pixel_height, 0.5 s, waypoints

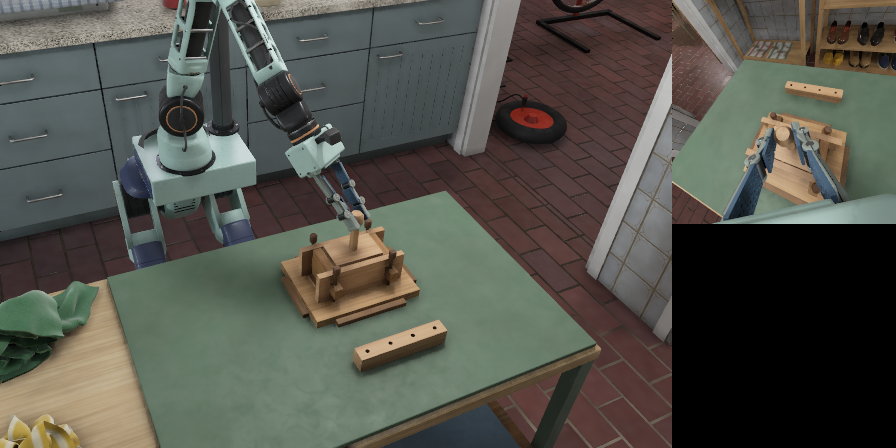R 90 822 1043, 56 75 -35, -53 0 -85, 28. Base. Camera 1017, 4 63 78, 100 -6 0

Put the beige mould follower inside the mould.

R353221179500500500490 B500500500
